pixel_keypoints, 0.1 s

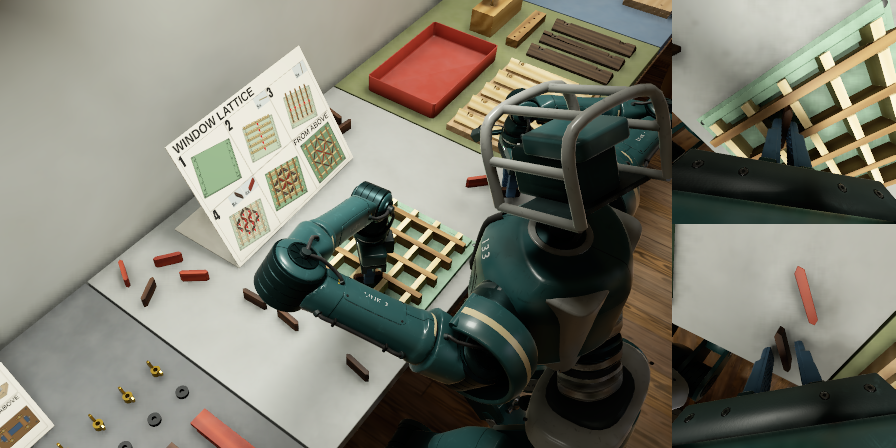R 394 -85 1603, 2 77 64, -4 -63 77, 30. L 64 101 1406, 1 68 74, -13 -73 67, 9. Base. Camera 1161, -1 -67 -74

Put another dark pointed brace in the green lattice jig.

R678380502673455502668436502 L533522507530573505531585509 B500500500
